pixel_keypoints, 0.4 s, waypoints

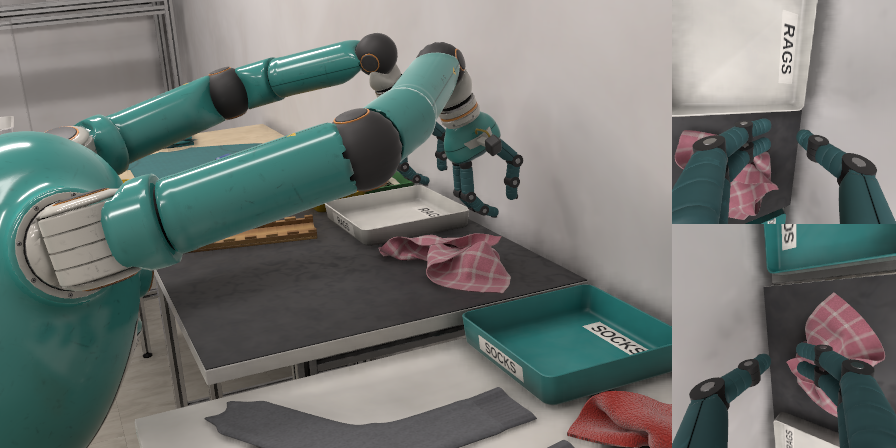R 254 -39 1300, 45 80 40, -82 55 -18, 27, tips 0 -23 145, 12 21 146, -12 22 147. L 171 -98 1506, 44 80 40, 82 -54 18, 27, tips 0 23 146, 12 -22 146, -12 -22 147. Base. Camera 498, -8 -95 -30

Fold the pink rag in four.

R631365499672451497648475498t500500500i500500500m500500500 L568334497604410497585428497t500497500i500501500m500502500 B500499500
